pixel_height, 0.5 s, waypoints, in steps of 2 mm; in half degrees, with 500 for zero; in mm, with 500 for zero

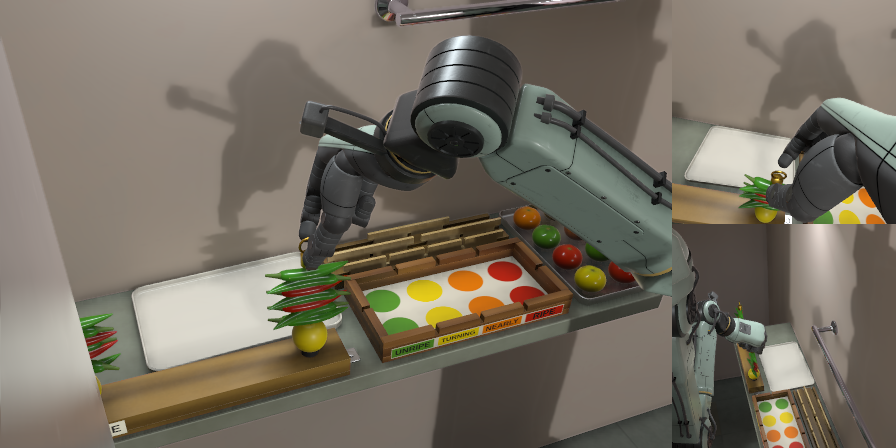R -21 417 566, -37 93 -6, -12 2 99, 11, tips 19 35 148, 21 79 150, 8 50 85, -13 48 78. Camera 1296, 1 57 82, 100 -1 0

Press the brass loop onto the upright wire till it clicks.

R313230446500500500499t500500500i500498500m500502504r500500502
